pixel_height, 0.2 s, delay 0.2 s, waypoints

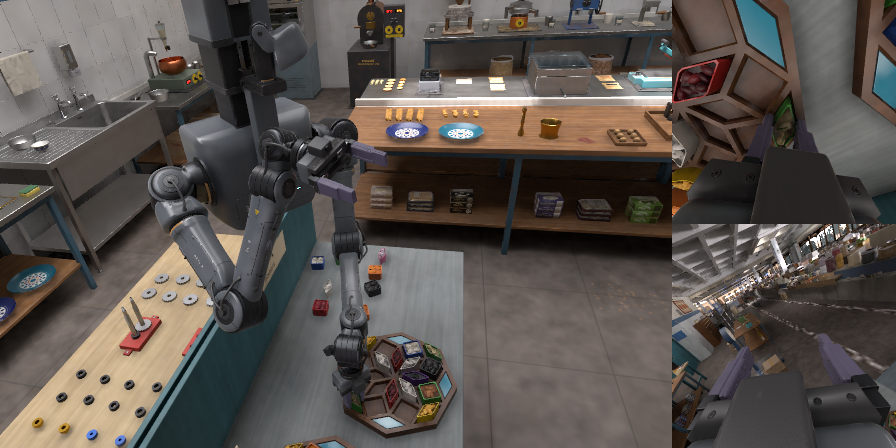R 23 367 706, 79 8 -60, -60 26 -76, 94. L -41 1100 767, 0 100 0, -85 0 -52, 32. Base. Camera 1143, -5 55 83, 100 8 0

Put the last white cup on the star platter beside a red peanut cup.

R364175776501500500500 L353397047500500500504 B500500500
